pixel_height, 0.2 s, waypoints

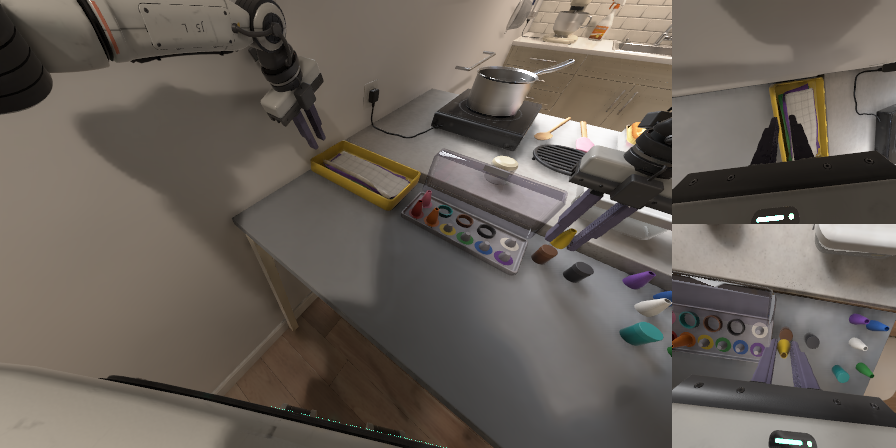R 441 341 269, 1 100 1, 76 -1 -64, 25. L -50 283 548, 26 90 35, 59 -43 68, 20. Base. Head 10 48. Camera 424, 0 74 67, 100 0 0

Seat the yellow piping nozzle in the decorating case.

R538231083500500501497 L316138141 B500500500
